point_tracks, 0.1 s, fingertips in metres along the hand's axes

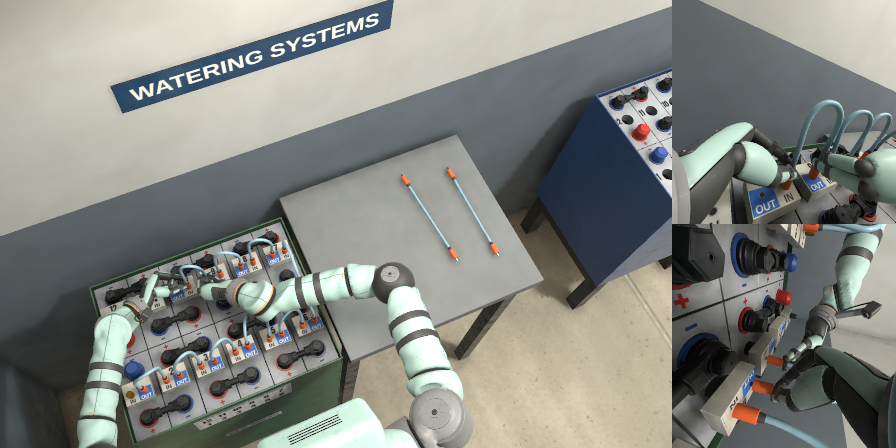R -306 126 1562, -33 -43 84, -94 23 -25, 0, tips 12 35 104, 13 51 106, 6 38 52. L -362 141 1553, 83 -1 56, 29 87 -41, 0, tips 11 -33 105, 14 -48 107, 5 -38 52. Base. Camera 2394, 2 -44 -90
0: (215.7, 302.5, 1.461)
1: (211.0, 274.5, 1.564)
2: (202.7, 276.6, 1.559)
3 thumb: (0.012, 0.035, 0.104)
4 index: (0.013, 0.051, 0.106)
5 middle: (0.006, 0.038, 0.052)
10: (132.1, 285.4, 1.486)
11: (183.4, 286.1, 1.549)
12: (181.8, 278.5, 1.557)
13 thumb: (0.011, -0.033, 0.105)
14 index: (0.014, -0.048, 0.107)
15 middle: (0.005, -0.038, 0.052)
base: (0.000, 0.000, 0.000)

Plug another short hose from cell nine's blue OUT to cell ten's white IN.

0: (217.3, 300.7, 1.473)
1: (211.8, 273.4, 1.576)
2: (203.6, 275.5, 1.570)
3 thumb: (0.020, 0.077, 0.073)
4 index: (0.024, 0.005, 0.071)
10: (133.9, 286.5, 1.494)
11: (184.8, 287.5, 1.558)
12: (183.3, 280.0, 1.566)
13 thumb: (0.020, -0.078, 0.071)
14 index: (0.025, -0.002, 0.069)
